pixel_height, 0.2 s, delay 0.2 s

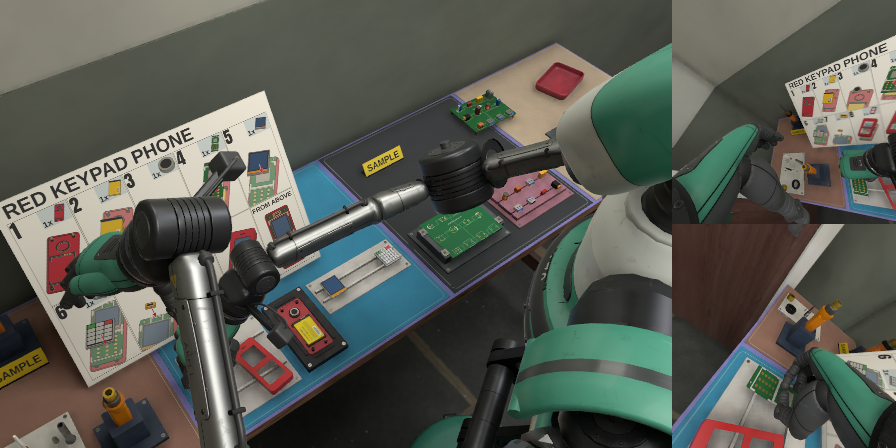R -176 928 481, 2 100 2, -84 3 -55, 0, tips 17 38 107, 19 53 108, 6 43 74, -10 40 66, -21 39 60. L -209 607 407, 0 100 1, 91 0 -41, 96, tips 15 12 123, 21 -106 124, 4 -106 125, -13 -107 122, -28 -104 102. Base. Camera 956, 1 76 65, 100 -2 0

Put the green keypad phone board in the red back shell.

R211380021500500500525t499481501i497522500m500500500l500500500 L138299349 B500500500
